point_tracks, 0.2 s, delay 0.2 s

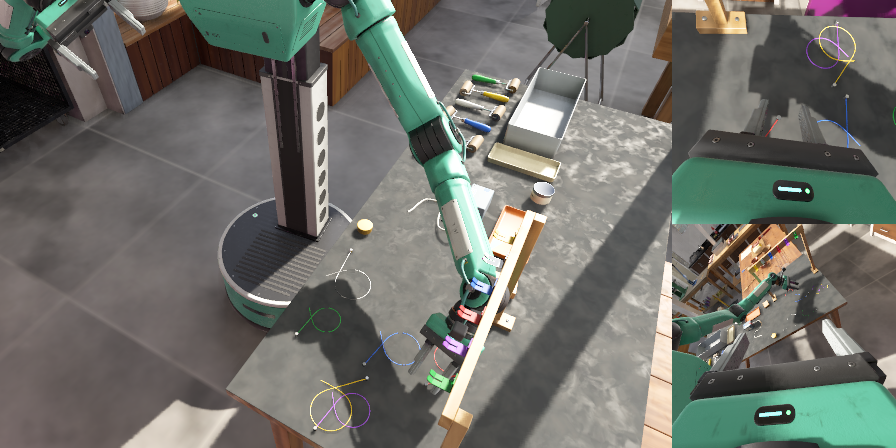R -401 -317 878, 77 64 6, -61 76 -23, 110. L 178 306 962, -50 84 22, -70 -54 47, 46. Camera 945, 0 -68 -73
0: (60.7, 4.3, 0.871)
1: (138.9, 24.4, 0.892)
2: (87.5, 72.8, 0.863)
10: (457.7, 329.1, 0.936)
11: (411.5, 365.8, 0.978)
12: (437.6, 388.5, 0.947)

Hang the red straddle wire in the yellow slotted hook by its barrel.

0: (60.6, 4.0, 0.871)
1: (138.8, 24.0, 0.893)
2: (87.4, 72.4, 0.863)
10: (460.1, 330.6, 0.934)
11: (414.3, 367.6, 0.976)
12: (440.6, 390.2, 0.945)
